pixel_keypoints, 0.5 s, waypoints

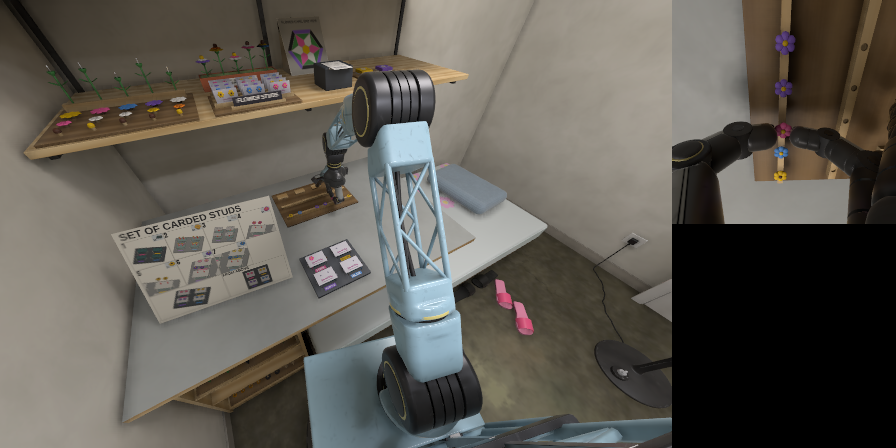R -13 -121 1043, -3 65 76, -45 -69 57, 12, tips 0 -19 158, 30 114 166, 0 16 160, -30 112 166. Base. Camera 1496, 0 -69 -72

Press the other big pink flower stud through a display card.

R496430459496464466494461459t500501499i500501499m500498500r500501500 B500500500
